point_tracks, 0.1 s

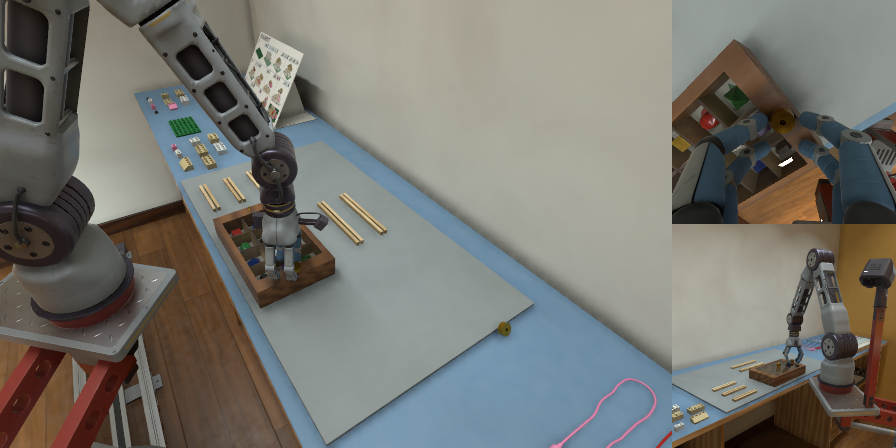R -105 87 782, 0 77 63, -7 63 -77, 34, tips 18 -25 147, 18 25 147, -18 25 146, -18 -24 146. Base. Camera 1402, 0 -77 -63
0: (280.1, 219.9, 0.706)
1: (287.6, 255.1, 0.803)
2: (283.0, 273.6, 0.761)
3: (0.018, -0.025, 0.147)
4: (0.018, 0.025, 0.147)
5: (-0.018, 0.025, 0.146)
6: (-0.018, -0.024, 0.146)
base: (0.000, 0.000, 0.000)

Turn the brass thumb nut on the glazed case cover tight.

0: (281.0, 222.7, 0.699)
1: (281.6, 258.5, 0.794)
2: (290.1, 275.8, 0.756)
3: (0.018, -0.026, 0.147)
6: (-0.018, -0.025, 0.146)
